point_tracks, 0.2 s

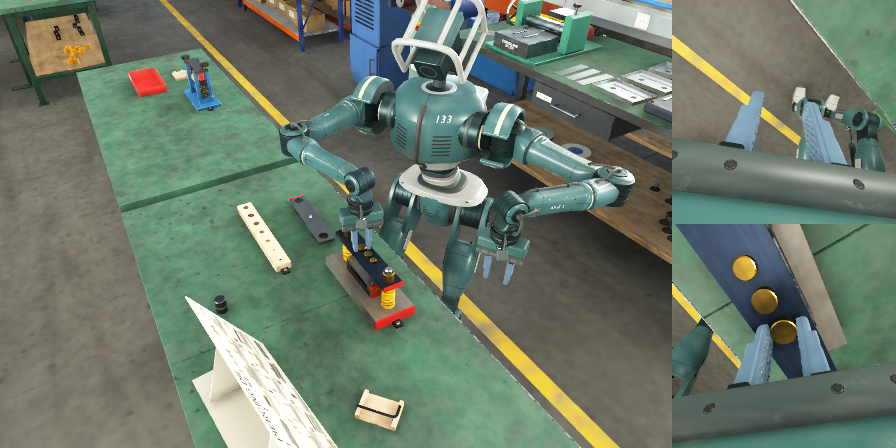R 71 58 1454, 5 80 60, -98 16 -14, 25. L 401 129 1320, 4 79 61, -85 -29 43, 40. Base. Camera 1067, -4 -79 -61
0: (359.7, 208.7, 1.382)
1: (368.6, 242.9, 1.457)
2: (352.7, 245.6, 1.451)
10: (503.2, 237.1, 1.247)
11: (484.0, 270.6, 1.333)
12: (507.5, 278.6, 1.307)
base: (0.000, 0.000, 0.000)

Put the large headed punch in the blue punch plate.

0: (359.7, 208.7, 1.382)
1: (370.6, 242.5, 1.458)
2: (350.8, 246.0, 1.450)
